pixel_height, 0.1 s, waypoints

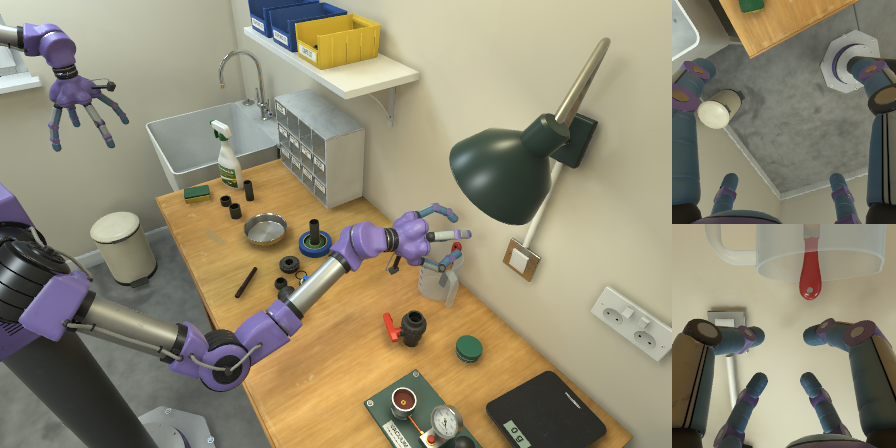R 302 722 789, 93 22 30, -7 -70 71, 69, tips 0 -45 179, 45 0 178, 0 44 178, -45 0 179. L -778 619 1173, 0 100 0, 78 0 -63, 195, tips 0 110 179, 110 0 179, 0 -110 179, -110 0 179. Camera 968, 0 65 76, 100 1 0

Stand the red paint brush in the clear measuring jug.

R451241266498497500501t500500500i500500500m500500500r500500500 L091131349500500500500
